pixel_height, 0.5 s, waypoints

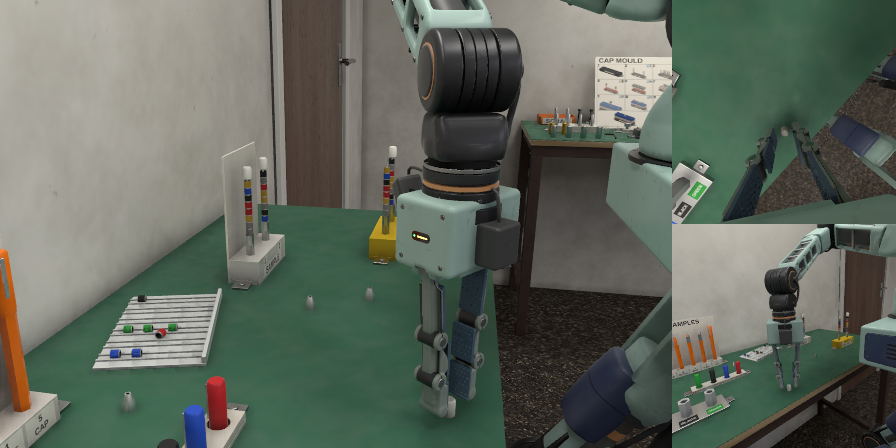R 104 305 504, 0 100 1, 75 0 66, 28. Base. Camera 340, 0 29 96, 100 0 0

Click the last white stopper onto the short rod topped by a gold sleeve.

R448393023500500500472 B500500500
